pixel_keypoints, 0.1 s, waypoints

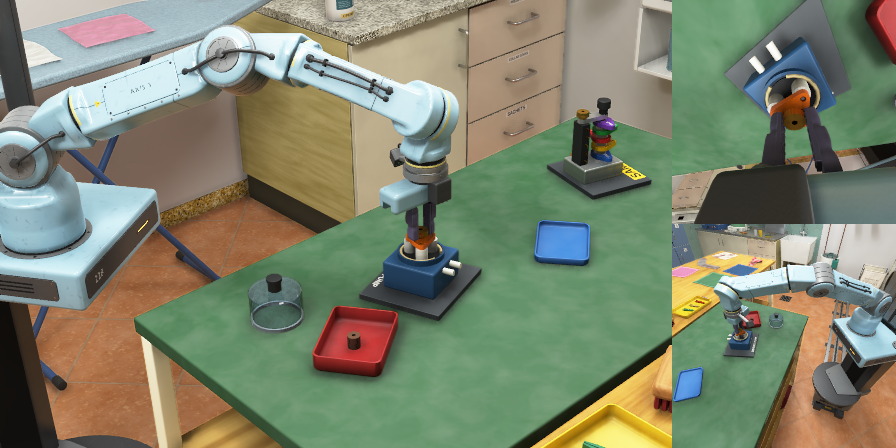R 142 4 1667, 5 88 48, -80 32 -51, 21. Base. Camera 920, -5 -88 -48

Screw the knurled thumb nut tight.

R590402496596505490583505503 B500500500
